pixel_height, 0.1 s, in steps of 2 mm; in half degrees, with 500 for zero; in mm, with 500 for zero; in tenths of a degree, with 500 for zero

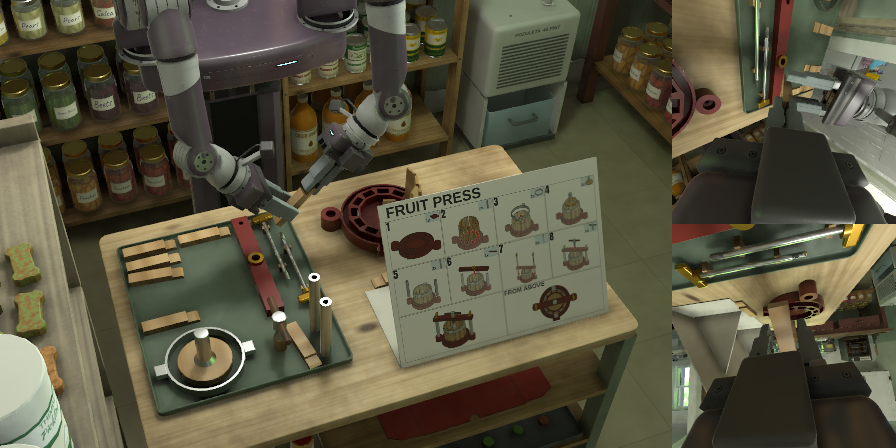R -88 1162 1253, 68 70 19, -31 5 95, 36. L -40 1126 1274, -66 70 -26, -68 -71 -20, 7. Base. Camera 2173, 0 69 72, 100 -1 0

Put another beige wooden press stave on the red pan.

R281203509 L311184523500500500493
